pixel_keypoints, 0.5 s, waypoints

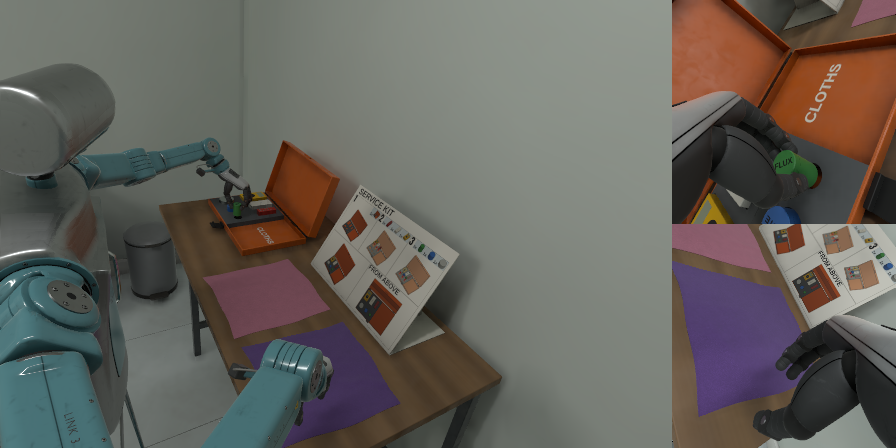R -50 317 702, -11 88 47, 41 -39 83, 49, tips 15 15 124, 21 78 125, 4 79 125. L -355 -65 1433, -11 88 46, -99 -9 -7, 19, tips 15 -28 124, 21 -62 125, 4 -62 125. Base. Camera 730, 12 -88 -47

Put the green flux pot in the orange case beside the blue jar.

R477692500460790497481743503t500499500i500500500m500500500 L402428504399474504406475503t502480494i499513495m500507497 B500500500
